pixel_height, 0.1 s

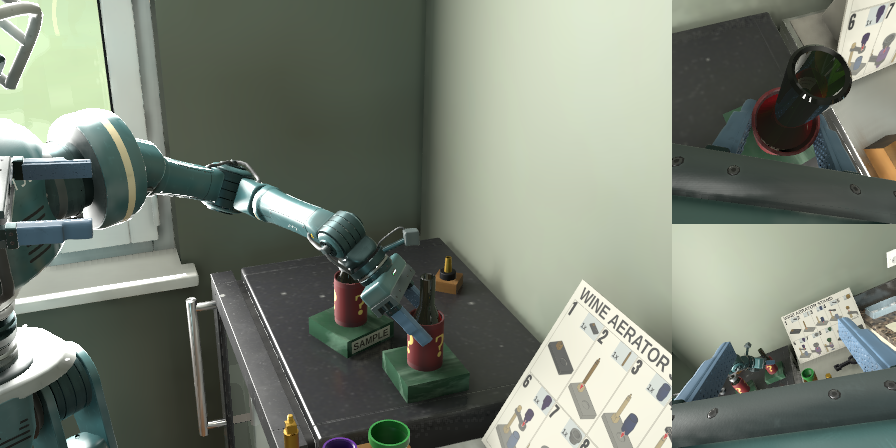R -284 380 892, 97 7 24, 22 18 -96, 110. L 137 774 1254, 67 71 -22, -31 0 -95, 58. Base. Camera 877, -1 42 91, 100 2 0

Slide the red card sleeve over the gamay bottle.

R080196497 L427327101500500500518 B500500500
